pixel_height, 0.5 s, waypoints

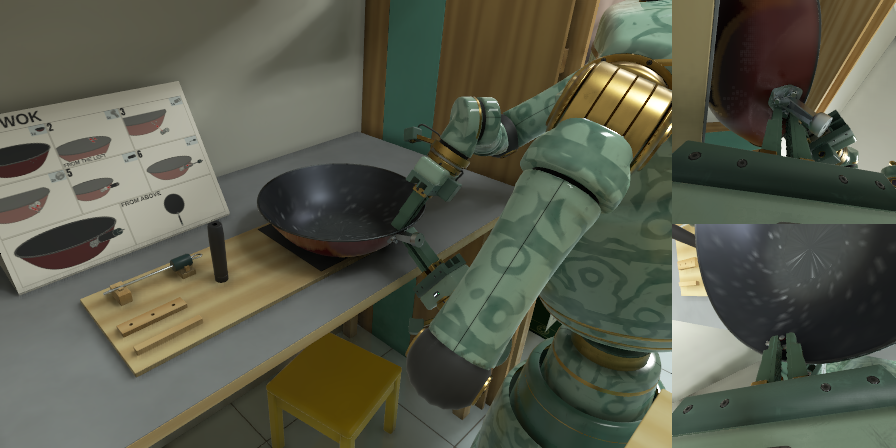R 118 438 765, -53 84 -14, 44 41 79, 9. L 133 460 750, -54 -55 63, 26 -83 -50, 7. Base. Camera 537, 0 50 87, 100 -1 0

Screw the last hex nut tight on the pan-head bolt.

R400221099500500500498 L408237074468467538493 B500500500
